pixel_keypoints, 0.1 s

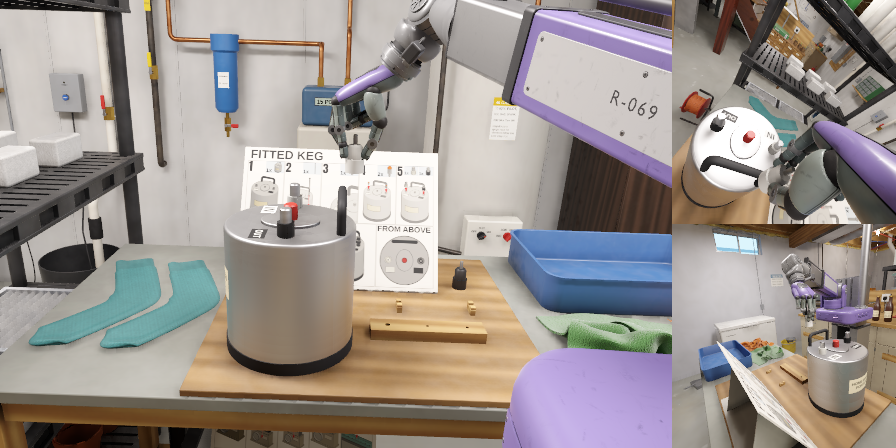R 29 -117 818, -2 95 31, -95 -12 29, 16, tips 15 30 122, 24 61 123, 7 61 123, -8 29 64, -17 31 56. Base. Camera 490, 3 -95 -32

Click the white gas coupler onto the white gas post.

R487263522492380524479378519t501519493i498493498m498490496r500500499l501500502 B500500500
